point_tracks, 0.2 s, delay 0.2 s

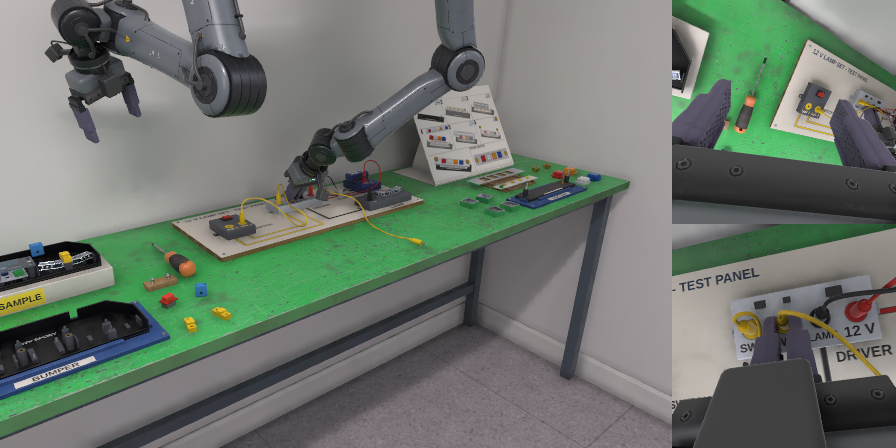R -116 -78 1451, -43 50 75, 78 -22 59, 10. L -441 -202 1086, 1 70 71, 57 -59 57, 94. Base. Camera 1320, 2 -93 -37
0: (309.3, 167.4, 1.360)
1: (286.5, 194.4, 1.442)
2: (296.0, 192.3, 1.460)
10: (92.5, 66.5, 1.000)
11: (134.7, 107.7, 1.118)
12: (88.5, 135.6, 1.053)
base: (0.000, 0.000, 0.000)

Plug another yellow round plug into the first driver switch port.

0: (309.0, 165.8, 1.361)
1: (288.6, 193.6, 1.445)
2: (294.9, 192.2, 1.457)
10: (92.4, 66.4, 0.999)
11: (134.7, 107.7, 1.117)
12: (88.4, 135.6, 1.052)
